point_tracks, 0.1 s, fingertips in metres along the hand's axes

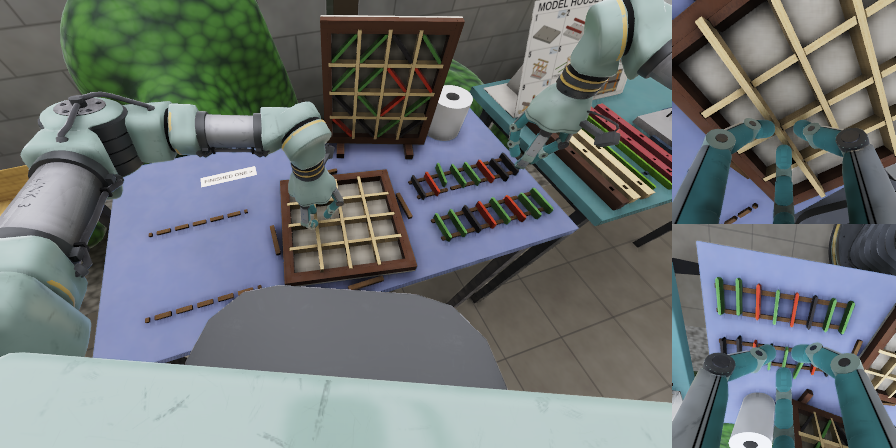R 383 -137 587, 0 54 84, -100 -6 4, 20, tips 0 -18 147, 16 9 146, -16 9 146. L -42 -21 660, 6 53 85, 99 -15 2, 24, tips 0 20 146, 17 -10 146, -17 -10 147. Base. Camera 599, 0 -54 -84
0: (561.7, 103.8, 0.486)
1: (532.7, 156.6, 0.586)
2: (512.6, 155.6, 0.587)
3 thumb: (0.000, -0.018, 0.147)
4 index: (0.016, 0.009, 0.146)
5 middle: (-0.016, 0.009, 0.146)
10: (310.1, 179.5, 0.559)
11: (326.4, 212.4, 0.661)
12: (307.4, 215.2, 0.660)
13 thumb: (0.000, 0.020, 0.146)
14 index: (0.017, -0.010, 0.146)
15 middle: (-0.017, -0.010, 0.147)
base: (0.000, 0.000, 0.000)

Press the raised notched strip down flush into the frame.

0: (561.6, 103.7, 0.486)
1: (532.7, 156.5, 0.586)
2: (512.5, 155.6, 0.587)
3 thumb: (0.000, -0.018, 0.146)
10: (311.0, 184.3, 0.570)
11: (326.9, 216.0, 0.672)
12: (308.2, 218.7, 0.671)
15 middle: (-0.018, -0.010, 0.148)
